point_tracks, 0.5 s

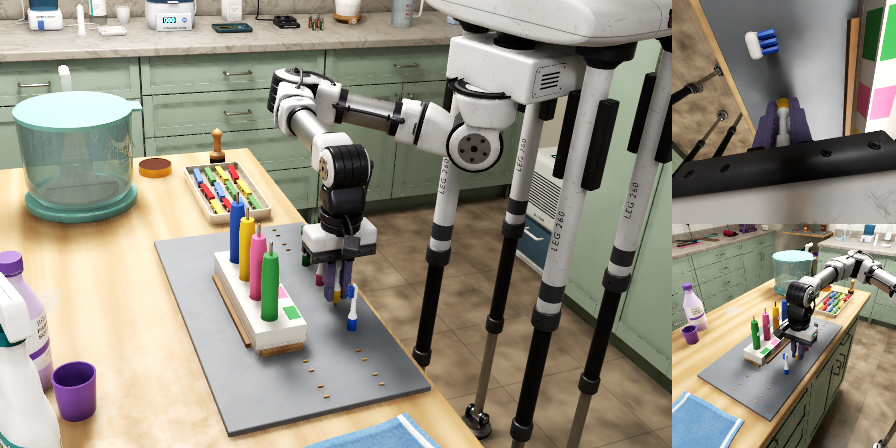R 0 111 1228, -6 89 46, -92 13 -38, 14. Camera 692, 6 -89 -45
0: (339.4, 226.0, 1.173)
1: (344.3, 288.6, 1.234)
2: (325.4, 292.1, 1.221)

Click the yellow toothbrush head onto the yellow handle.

0: (330.3, 167.8, 1.130)
1: (332.2, 237.3, 1.186)
2: (319.7, 237.1, 1.184)
